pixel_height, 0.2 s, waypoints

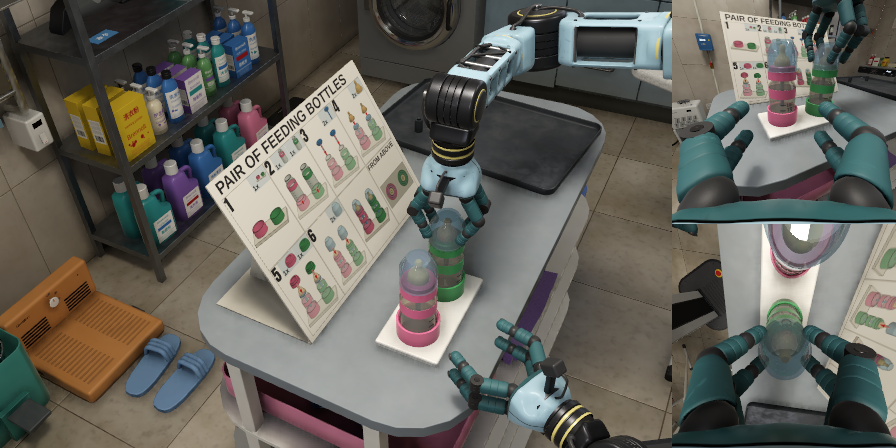R 124 687 795, -1 100 0, -93 -1 38, 36, tips 19 -25 130, 19 27 130, -19 27 130, -19 -26 130. L 149 754 605, -59 0 81, 81 0 59, 72, tips 19 44 131, 19 -44 131, -19 -44 131, -19 44 131. Base. Camera 832, -5 64 76, 100 7 0

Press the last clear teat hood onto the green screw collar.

R446226145500500499486t499519494i500468487m500468487r502530488 L479352077500500500501t500501500i500500500m500499500r500500500 B500500500
